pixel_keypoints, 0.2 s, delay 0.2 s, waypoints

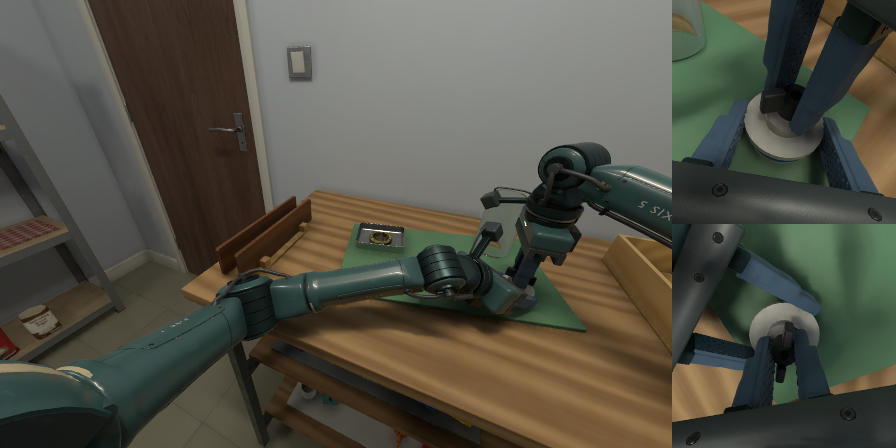R 338 97 467, 0 86 50, 41 -46 79, 17. L 335 122 480, 85 25 46, 31 48 -82, 59. Base. Camera 1196, 0 -87 -50

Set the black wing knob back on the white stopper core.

R708493502677582520684574486 L635582504690615516659580493 B500500501
